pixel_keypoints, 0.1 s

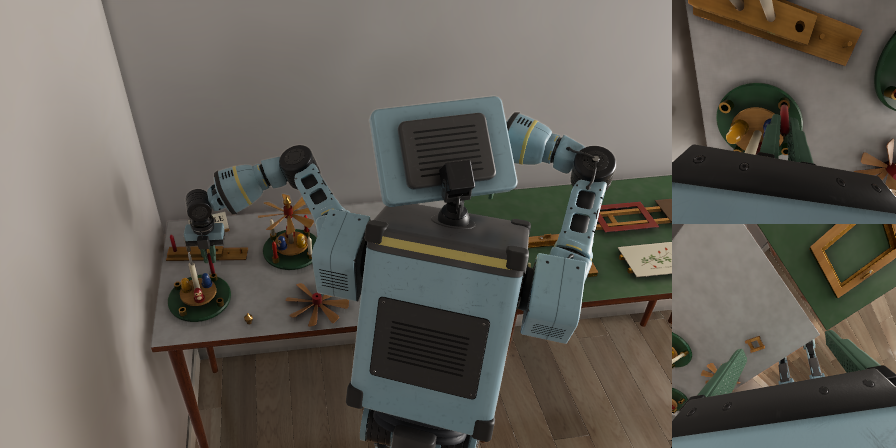R 380 -95 1852, 3 76 65, 95 18 -25, 110. L -384 104 1979, 3 76 65, 100 -5 1, 12. Base. Camera 1462, -3 -76 -65

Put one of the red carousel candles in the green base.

L368507501378551501371552501
